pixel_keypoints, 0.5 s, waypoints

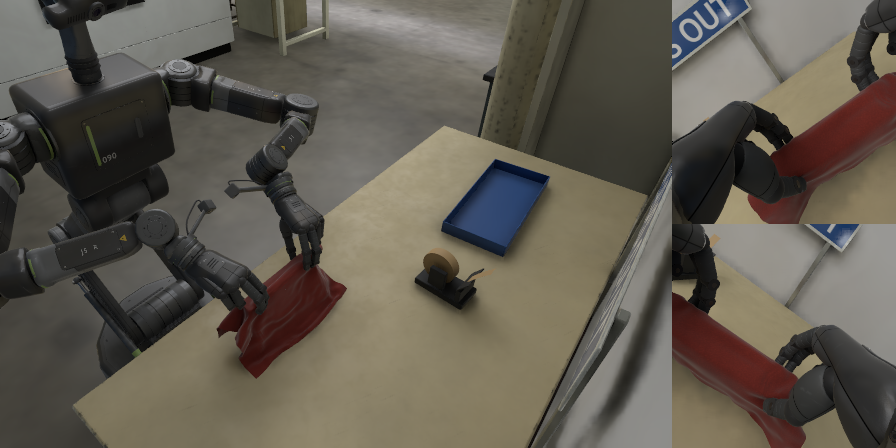R -165 153 882, 35 75 55, 81 5 -58, 40, tips 16 15 125, 24 71 125, 6 70 127, -10 43 56, -22 42 51. L -70 77 969, 13 93 35, -64 -19 74, 40, tips 17 -12 125, 24 -68 126, 7 -66 127, -10 -43 56, -22 -42 51. Base. Camera 1592, 0 -76 -64

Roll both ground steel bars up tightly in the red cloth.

R356508524391580493403576498t503546484i497481494m499477490r500499500l500500500 L431439521446518492455518500t503450483i497524492m498524489r500500500l501501501 B500500500
